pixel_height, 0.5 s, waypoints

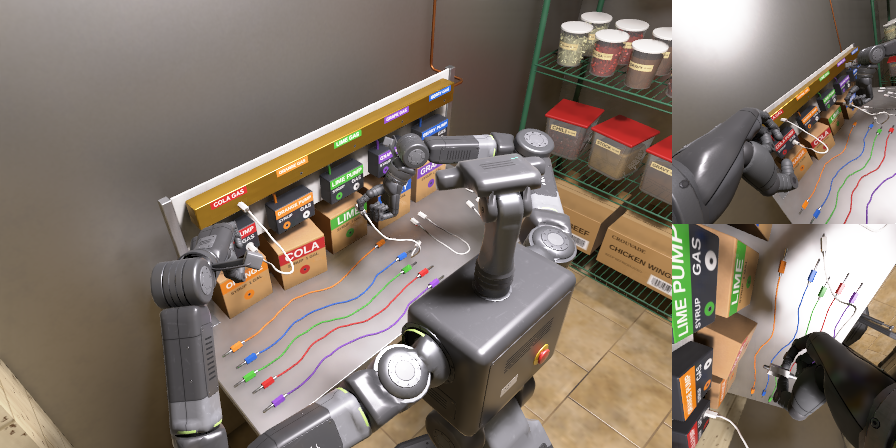R 10 848 1045, -87 38 -31, 35 92 15, 2, tips 17 34 106, 20 57 107, 7 45 62, -10 43 56, -22 42 51. L -216 645 681, 19 88 43, 14 41 -90, 18, tips 17 -24 106, 17 -70 108, 6 -44 74, -10 -40 66, -22 -40 59. Base. Camera 1103, -4 64 77, 100 6 0

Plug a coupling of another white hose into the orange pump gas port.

R308246226486486537498t503514492i500487493m500500500r500500500l500500500 L240257458500500500501t500500500i500500500m500500500r500500500l500500500 B500500500
